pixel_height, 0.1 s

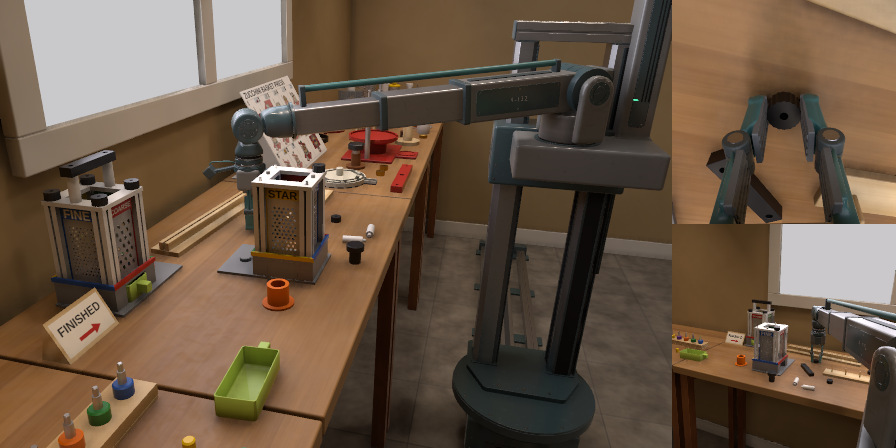R -193 485 1229, 0 100 0, -2 0 100, 24. Base. Camera 508, 1 37 93, 100 -2 0

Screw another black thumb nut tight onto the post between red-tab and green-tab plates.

R253207058500479500494
